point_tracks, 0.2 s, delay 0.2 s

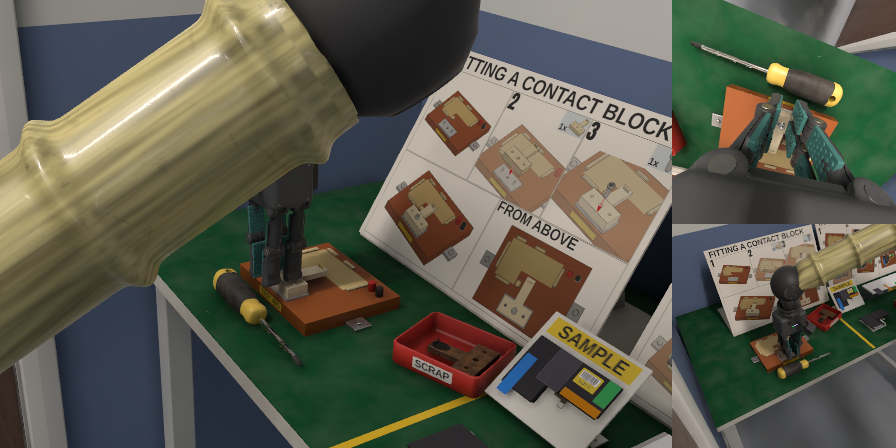R -73 49 1018, -4 91 42, -56 -36 74, 17. Base. Camera 529, 4 -91 -42
0: (275.2, 170.9, 0.968)
1: (282.5, 269.2, 1.005)
2: (267.1, 257.1, 1.032)
base: (0.000, 0.000, 0.000)

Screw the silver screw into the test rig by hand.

0: (283.4, 172.7, 0.963)
1: (290.1, 266.2, 1.012)
2: (273.8, 264.4, 1.014)
